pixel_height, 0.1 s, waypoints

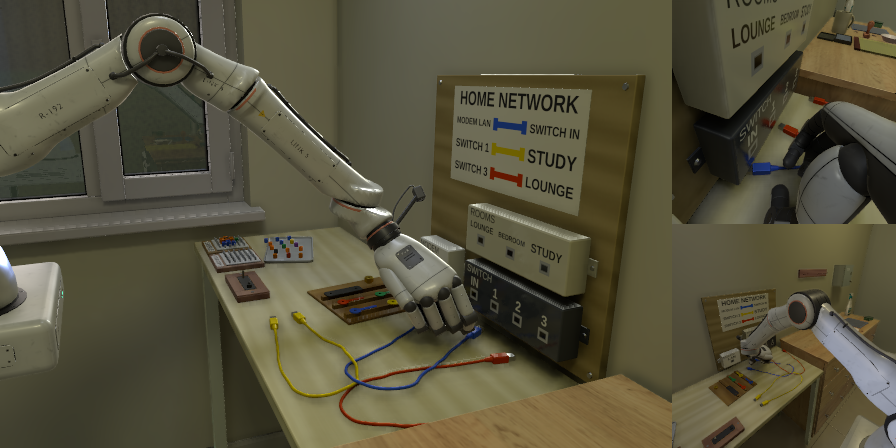R 212 440 936, 41 89 19, 41 1 -91, 13, tips 24 42 155, 24 91 156, 9 62 105, -14 57 94, -31 55 85. Base. Camera 462, 0 26 97, 100 0 0

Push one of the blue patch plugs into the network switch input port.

R458330010500493500501t500500500i499500500m500500500r500500500l500500500 B500500500
